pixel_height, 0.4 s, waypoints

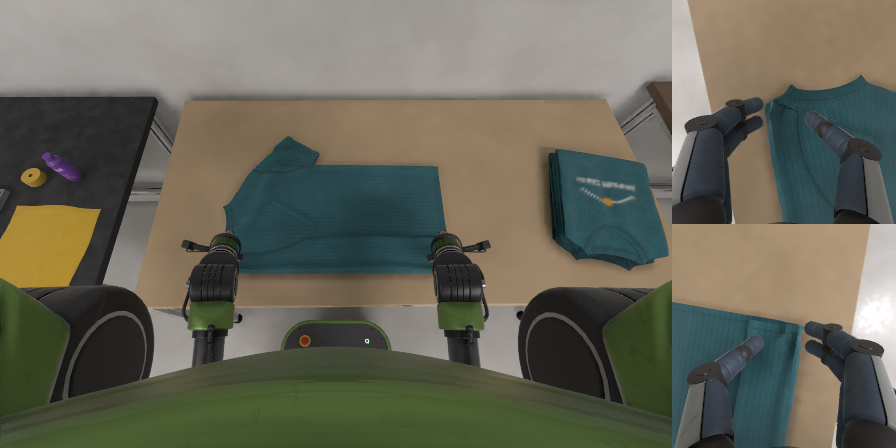R 305 737 237, 43 88 21, 24 11 -96, 45, tips 0 -32 145, 12 30 146, -12 31 147. L -298 741 238, -42 88 21, 25 -11 96, 46, tips 0 32 145, 12 -31 147, -12 -31 147. Base. Head 0 66. Camera 840, 0 91 41, 100 0 0

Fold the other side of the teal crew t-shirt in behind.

R454256100500500501499i500501500m500500500 L221255101500500501499t500500500i500500500m500500500 B500436501
